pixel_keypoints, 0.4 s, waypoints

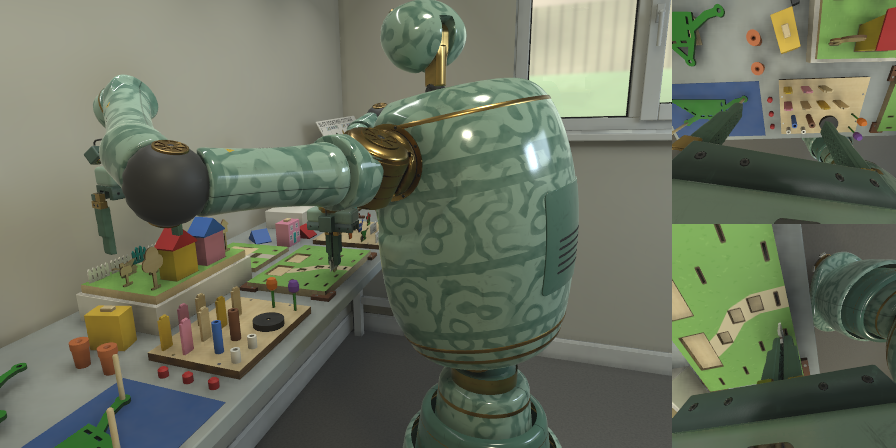R -3 82 1173, 4 97 26, 92 7 -39, 3. L -312 21 823, 4 97 25, 62 -23 75, 110. Base. Camera 420, -5 -97 -25

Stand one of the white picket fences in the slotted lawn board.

R496481500495555499501557501 L299409500 B500500500
